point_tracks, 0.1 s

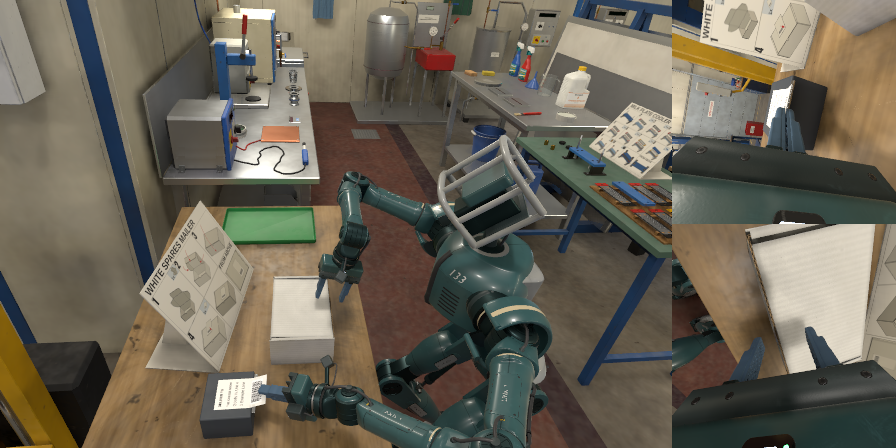R -16 198 1145, -30 81 50, -95 -21 -23, 58. L -160 379 935, -92 2 40, 26 79 55, 0. Base. Camera 1721, 5 -84 -55
0: (342.3, 260.9, 1.085)
1: (342.4, 296.4, 1.154)
2: (315.7, 291.8, 1.136)
10: (311.8, 398.0, 0.887)
11: (266.0, 392.6, 0.940)
12: (262.9, 387.5, 0.929)
base: (0.000, 0.000, 0.000)

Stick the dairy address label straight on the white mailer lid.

0: (342.3, 261.0, 1.086)
1: (342.4, 296.5, 1.154)
2: (315.7, 291.8, 1.136)
10: (311.8, 398.1, 0.887)
11: (266.0, 392.7, 0.940)
12: (262.9, 387.6, 0.929)
